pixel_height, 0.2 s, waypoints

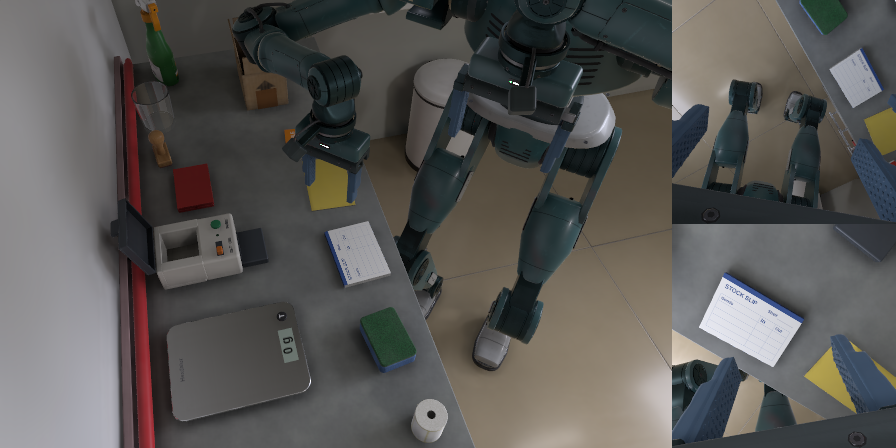R -9 721 637, -3 100 -7, -87 1 48, 70. L 203 493 506, -1 100 0, -86 0 51, 110. Camera 891, 0 79 61, 100 0 0

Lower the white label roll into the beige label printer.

R343208169496498501500 L522134411500500499500
